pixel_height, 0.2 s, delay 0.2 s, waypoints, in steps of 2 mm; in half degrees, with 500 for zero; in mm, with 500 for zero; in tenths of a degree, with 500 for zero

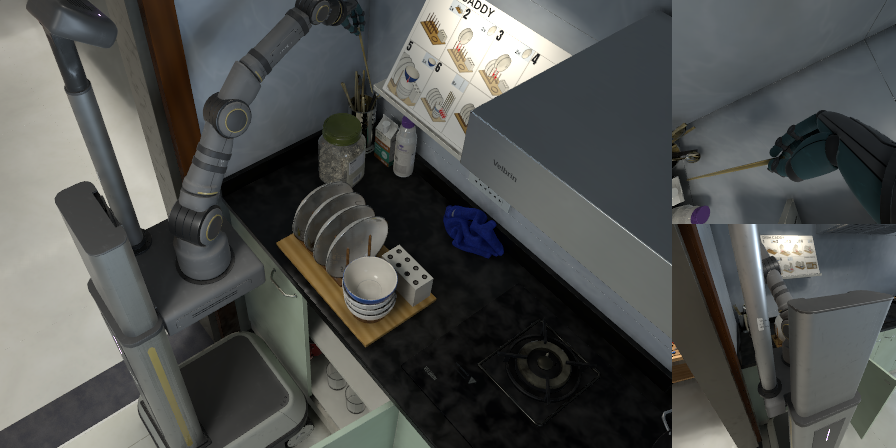R 59 1015 1487, 41 90 13, 41 -30 86, 1, tips 13 32 105, 20 45 105, 5 46 106. Base. Camera 2323, 0 77 64, 100 0 0

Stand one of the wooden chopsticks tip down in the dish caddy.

R358055655486492521499t500502500m500499499 B500500500
